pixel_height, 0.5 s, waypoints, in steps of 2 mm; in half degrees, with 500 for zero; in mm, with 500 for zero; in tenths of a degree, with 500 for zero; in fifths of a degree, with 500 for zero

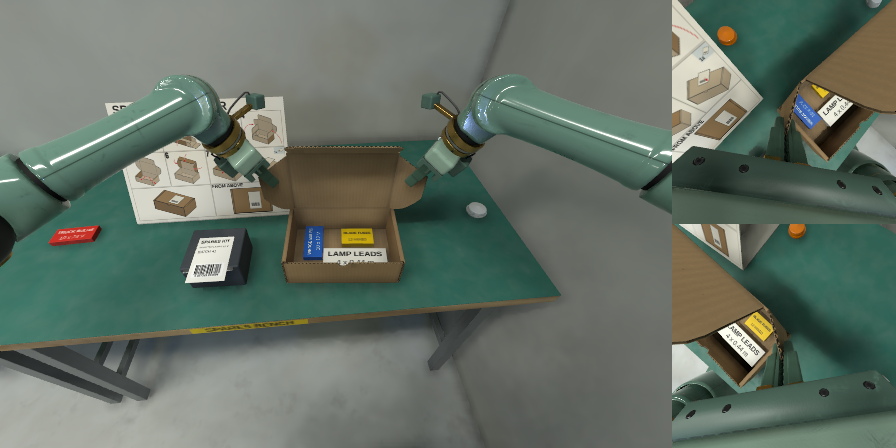R 162 361 467, -38 88 29, 58 -2 82, 3. L -136 360 463, 38 88 29, 59 2 -81, 3. Base. Head 0 47. Camera 1351, 0 73 68, 100 0 0

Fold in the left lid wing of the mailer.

R407182495507544507501 L275184494507457495501 B500500500 E500500
